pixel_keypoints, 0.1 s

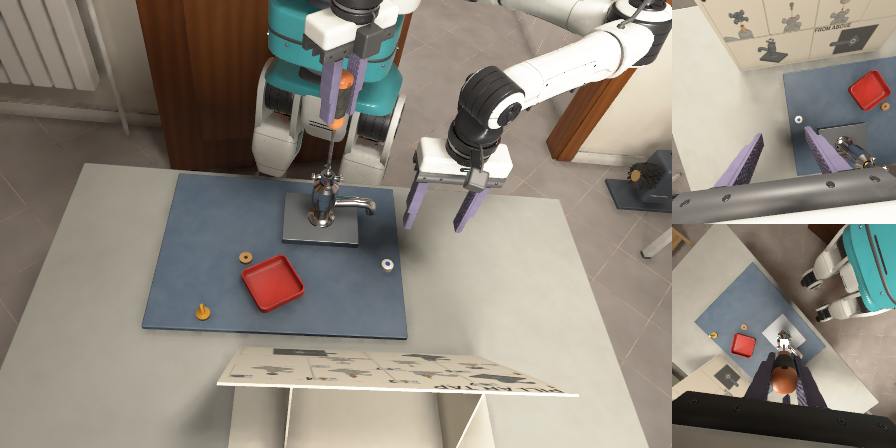R 3 -179 769, -13 59 80, 76 -46 46, 32. L 163 -4 822, -12 59 79, -99 -7 -10, 76. Base. Camera 811, 12 -59 -79

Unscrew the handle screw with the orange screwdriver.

R511234508495337517505329498 L619422500
